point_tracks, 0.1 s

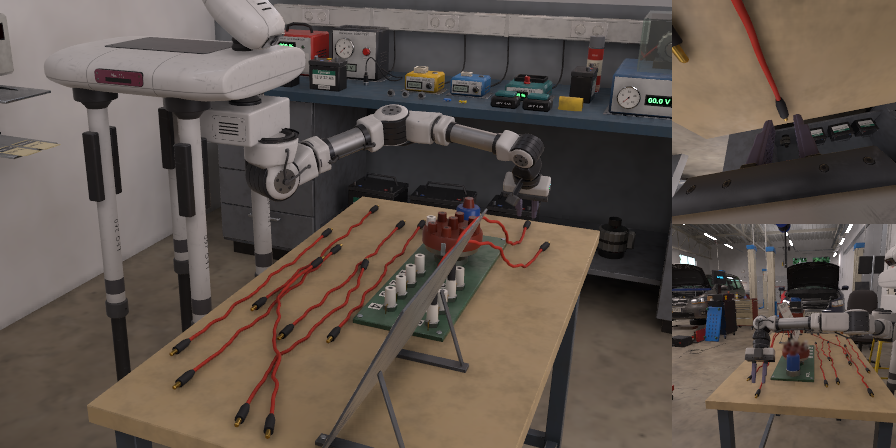R 500 -33 2056, 18 64 75, -92 -15 35, 27. Base. Camera 1566, 0 -94 -35
0: (525.9, 179.3, 1.966)
1: (535.0, 211.8, 2.048)
2: (516.9, 209.3, 2.064)
base: (0.000, 0.000, 0.000)

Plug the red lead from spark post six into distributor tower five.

0: (525.9, 186.6, 1.980)
1: (535.2, 218.5, 2.061)
2: (517.1, 216.0, 2.077)
